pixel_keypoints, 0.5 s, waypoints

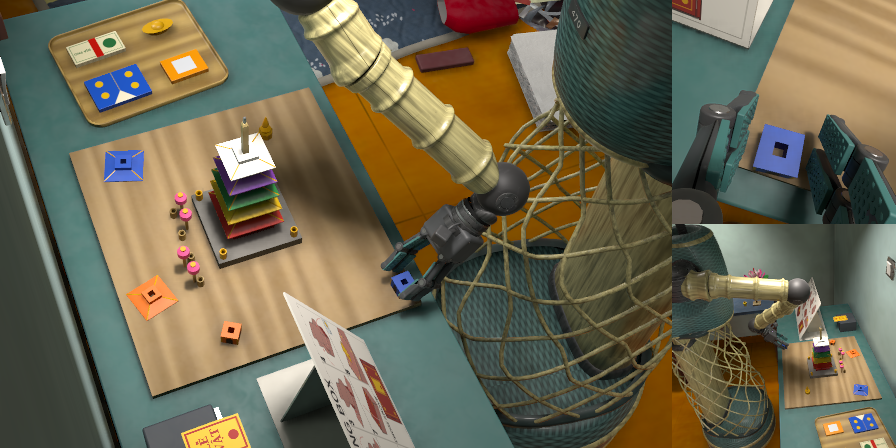R 119 92 1665, -65 64 40, -46 -76 47, 51. Camera 1478, 7 -55 -83

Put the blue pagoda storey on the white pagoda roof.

R618508496575591499562557493
